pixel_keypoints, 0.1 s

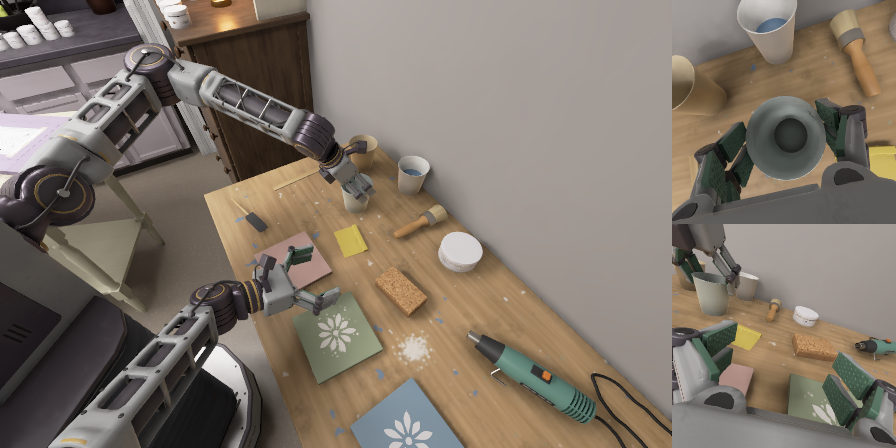R -27 107 665, 85 -21 47, 48 67 -57, 112. L 58 -109 838, 46 34 82, 49 67 -56, 86. Camera 672, -2 -63 -78

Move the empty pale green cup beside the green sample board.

L500404492530454495511423490
